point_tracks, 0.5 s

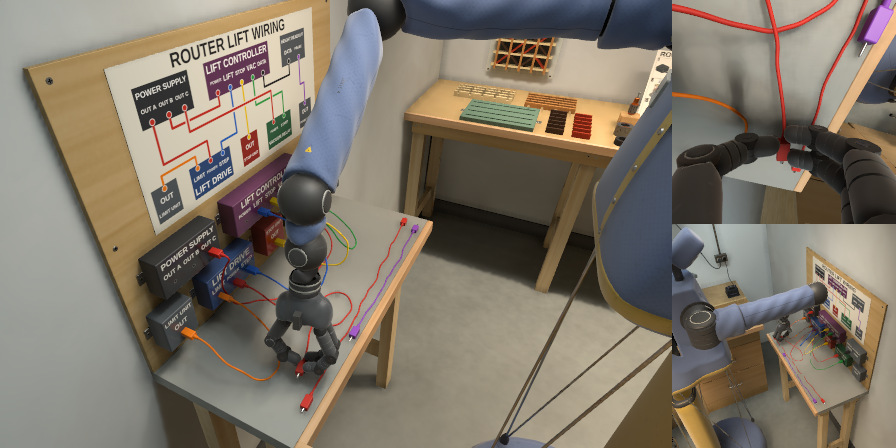R -68 285 865, -5 91 41, 97 14 -19, 6, tips 0 -17 159, 15 9 160, -15 15 160. Base. Camera 768, 0 -81 -58
0: (303.1, 314.4, 0.816)
1: (295.7, 361.7, 0.867)
2: (307.9, 364.3, 0.862)
3: (0.000, -0.017, 0.159)
4: (0.015, 0.009, 0.160)
5: (-0.015, 0.015, 0.160)
base: (0.000, 0.000, 0.000)

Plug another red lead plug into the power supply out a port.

0: (297.3, 295.2, 0.777)
1: (288.3, 343.4, 0.833)
2: (296.3, 348.2, 0.824)
3: (0.000, 0.009, 0.141)
4: (0.015, -0.011, 0.147)
5: (-0.015, -0.006, 0.148)
